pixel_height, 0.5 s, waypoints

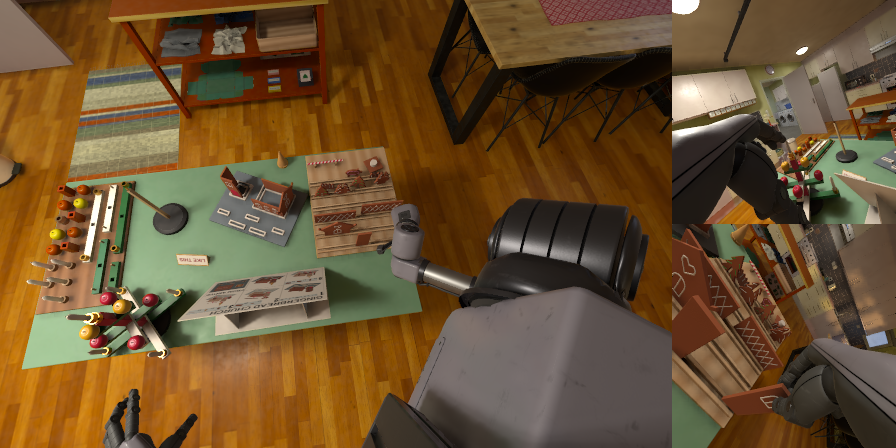R 223 845 321, 40 91 5, -18 2 98, 1, tips 15 37 124, 21 54 126, 5 54 125, -11 40 63, -27 38 56. L -324 607 -137, -28 82 50, 79 49 -37, 96, tips 15 12 123, 26 -105 124, 5 -106 125, -16 -106 122, -40 -102 103. Base. Head -59 69. Camera 1001, 0 93 36, 100 0 0

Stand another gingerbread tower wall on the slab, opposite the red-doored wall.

R390213188488468503499t502517493i499489496m500492496r500501494l500501496 L160410394 B500500500 E500500
